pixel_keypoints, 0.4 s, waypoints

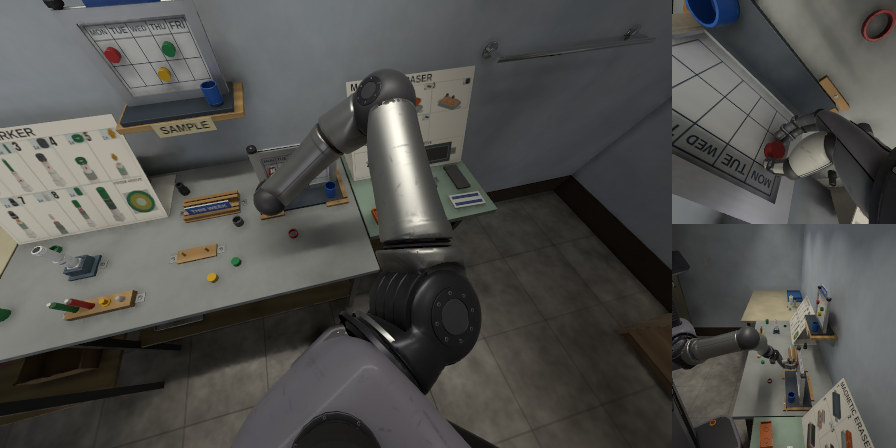R -186 -148 663, -21 -84 51, -17 54 82, 29, tips 12 19 105, 20 60 106, 5 60 106, -9 34 55. Base. Head -43 59. Camera 1411, 0 -52 -86

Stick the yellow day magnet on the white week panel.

R440473498436414493437435504t500497500i500503500m500503500r500500500
